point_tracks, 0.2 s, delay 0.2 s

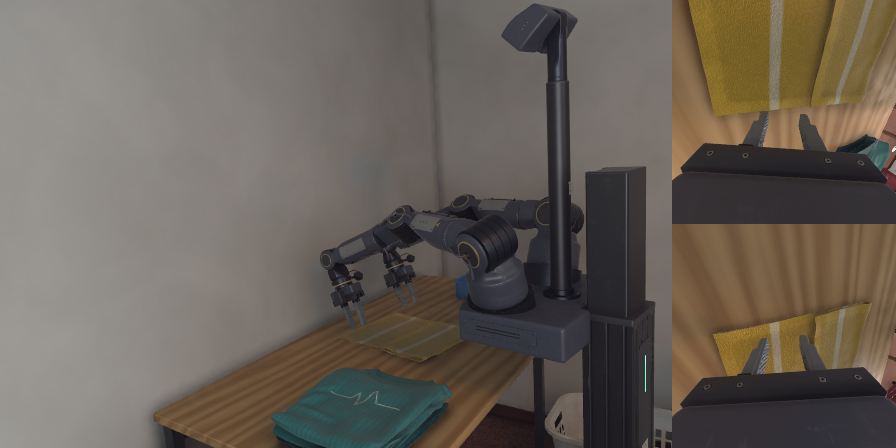R 264 278 1888, 36 92 -16, 60 -36 -72, 44. L 71 320 1705, 36 92 -16, 60 -36 -72, 44. Base. Camera 1404, -8 -99 -15
0: (395.9, 269.1, 1.907)
1: (402.3, 302.5, 1.910)
2: (414.8, 298.1, 1.865)
10: (343.4, 286.9, 1.725)
11: (363.0, 319.3, 1.682)
12: (350.7, 323.8, 1.728)
base: (0.000, 0.000, 0.000)

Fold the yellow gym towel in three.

0: (390.7, 268.7, 1.924)
1: (390.4, 300.7, 1.951)
2: (403.5, 300.8, 1.905)
10: (338.3, 286.3, 1.744)
11: (351.8, 321.9, 1.723)
12: (338.7, 321.4, 1.770)
